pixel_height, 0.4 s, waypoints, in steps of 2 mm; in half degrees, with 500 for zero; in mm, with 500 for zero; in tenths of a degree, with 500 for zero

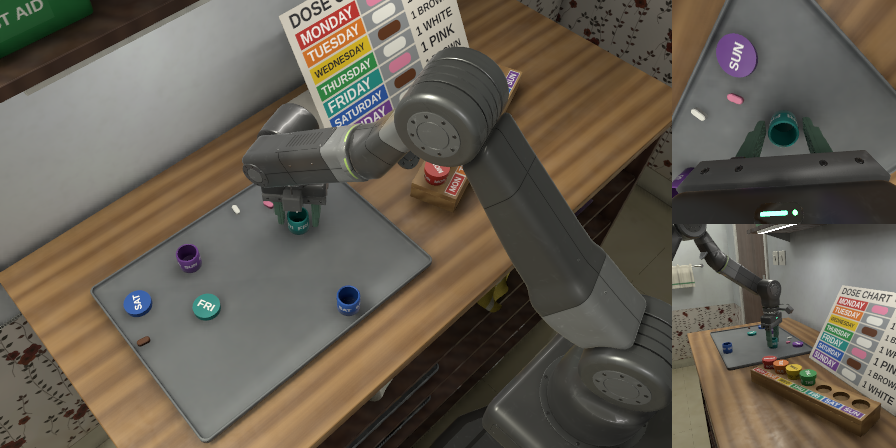R -84 984 721, 0 100 0, 100 0 -10, 53. Base. Camera 1856, -1 81 58, 100 2 0

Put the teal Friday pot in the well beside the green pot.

R298217436500500500450 B500500500
